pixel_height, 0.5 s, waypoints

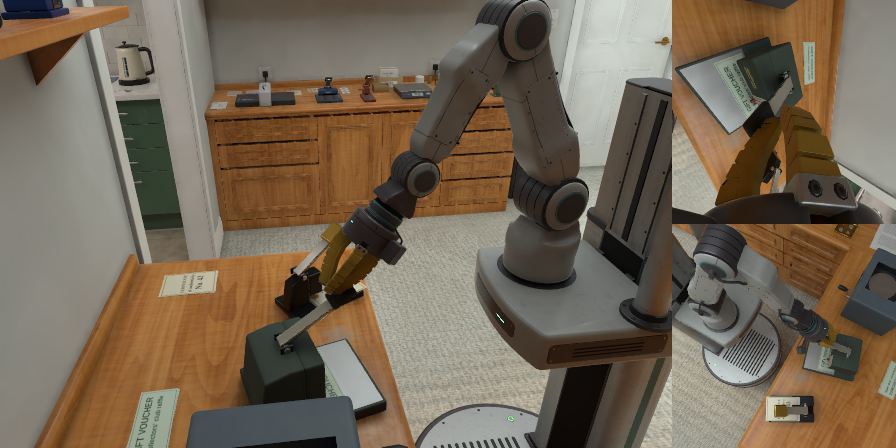R -21 492 704, -60 77 -21, -72 -64 -27, 1. Camera 610, -1 46 89, 100 2 0

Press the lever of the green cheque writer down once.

R324265164500500500502
